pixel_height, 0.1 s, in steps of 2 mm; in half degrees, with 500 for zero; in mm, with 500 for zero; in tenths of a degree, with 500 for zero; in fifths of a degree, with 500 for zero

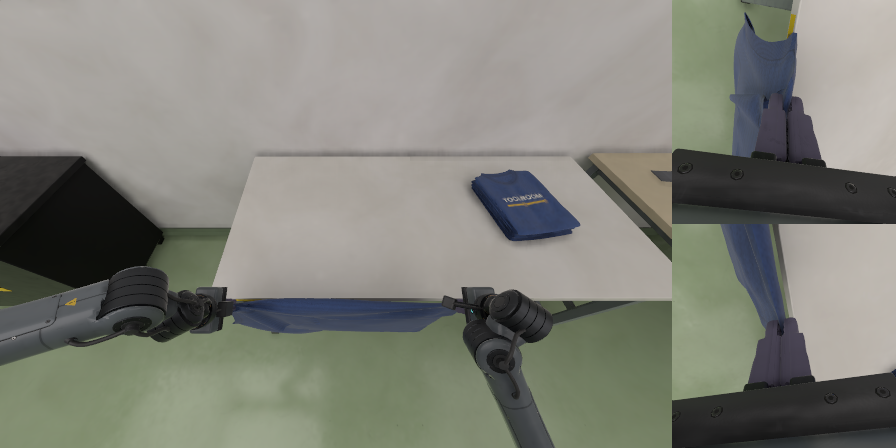R 328 617 174, 0 94 35, 0 -35 94, 4. L -287 616 173, 0 94 35, 0 -35 94, 6. Base. Head 0 54. Camera 1567, 0 81 58, 100 0 0

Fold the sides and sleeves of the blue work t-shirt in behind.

R454306466500500500497 L230306466500500500501 B500500500
